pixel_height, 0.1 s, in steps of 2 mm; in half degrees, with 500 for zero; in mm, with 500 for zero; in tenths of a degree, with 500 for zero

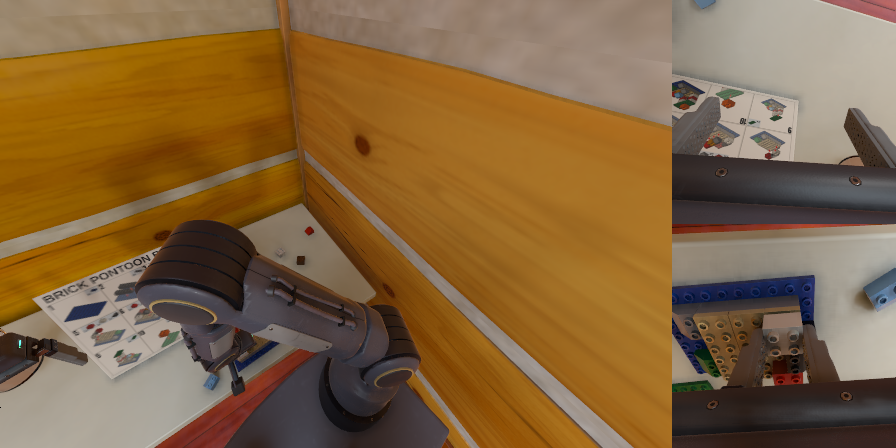R -279 728 174, -14 97 20, -81 0 -59, 30. L -537 493 63, 0 100 0, -74 0 -68, 110. Base. Camera 1524, 0 73 68, 100 0 0

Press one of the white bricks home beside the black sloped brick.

R239350395500500500470 L036384516 B500500500
